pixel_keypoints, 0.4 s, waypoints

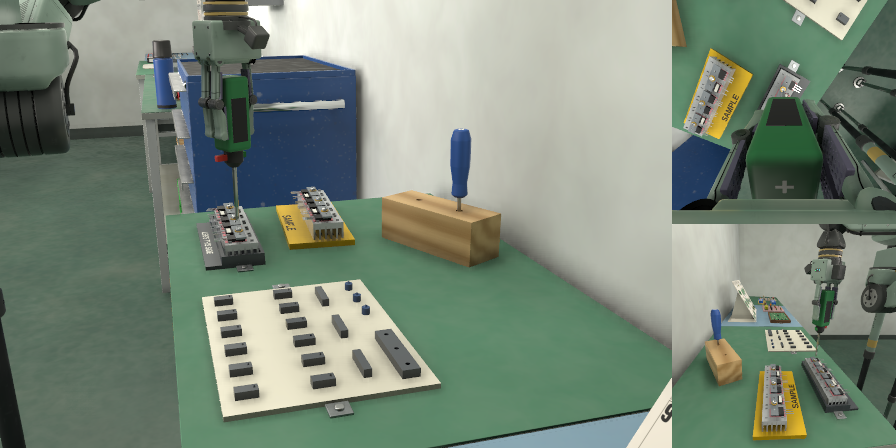R -154 -148 1006, 1 96 30, -74 21 -64, 42. Base. Camera 1130, -1 -95 -30

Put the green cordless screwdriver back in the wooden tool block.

R414187497433310495403315500
